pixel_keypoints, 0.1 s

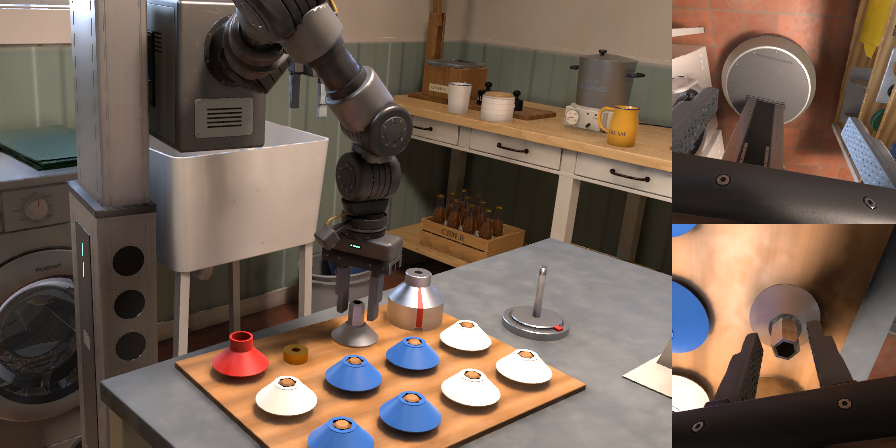R 33 128 1171, -6 95 30, -88 -20 43, 40. L -62 -257 1688, -6 95 30, 53 29 -80, 110. Base. Camera 536, 6 -95 -30

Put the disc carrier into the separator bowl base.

R525517502537635501502621501 L473242500 B500500500
